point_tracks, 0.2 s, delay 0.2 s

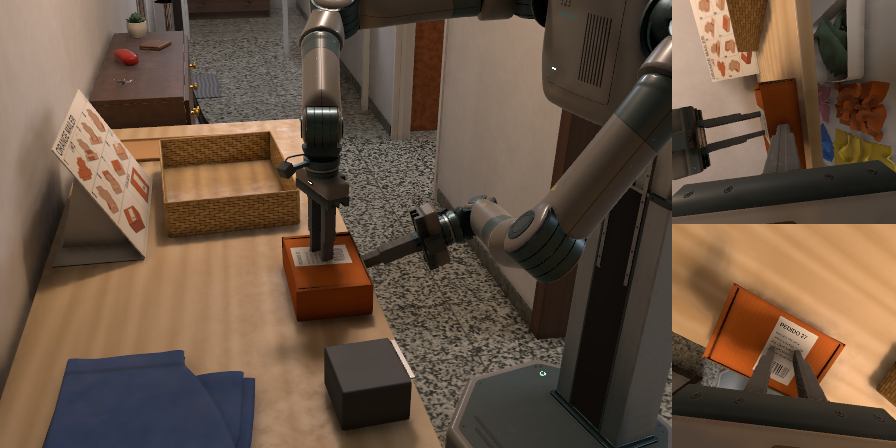R -29 52 1466, -1 89 45, -51 -39 76, 34. L 61 77 1498, -93 36 -2, 30 82 48, 0. Base. Camera 788, 0 -89 -45
0: (320.7, 194.2, 1.411)
1: (327.3, 254.4, 1.445)
2: (314.0, 243.2, 1.486)
10: (419.4, 239.3, 1.501)
11: (366.2, 264.3, 1.503)
12: (363.4, 256.5, 1.493)
base: (0.000, 0.000, 0.000)

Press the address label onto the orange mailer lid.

0: (343.2, 187.8, 1.416)
1: (349.8, 248.0, 1.449)
2: (336.0, 237.1, 1.490)
10: (418.8, 239.2, 1.501)
11: (365.7, 264.2, 1.502)
12: (362.9, 256.4, 1.493)
